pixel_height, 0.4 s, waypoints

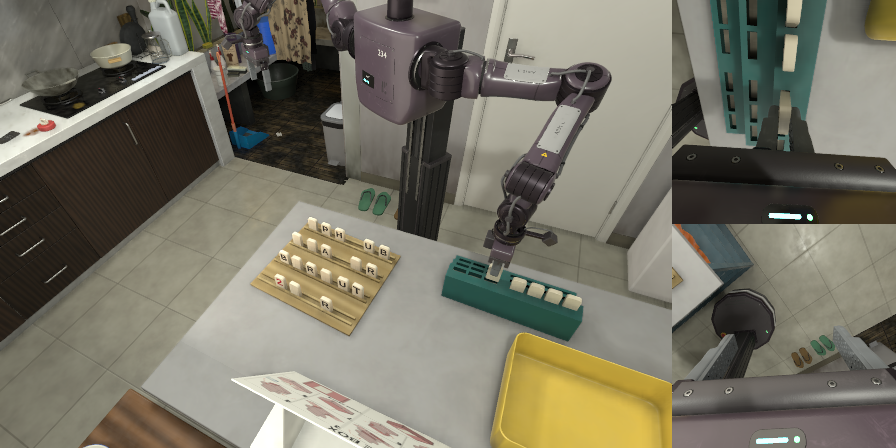R -300 553 1315, 0 100 0, -55 0 84, 110. L 363 798 637, 0 100 0, -48 0 -88, 11. Base. Camera 943, -5 69 72, 100 6 0

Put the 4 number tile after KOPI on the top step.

R260080390 L494268144500500500489 B500500500
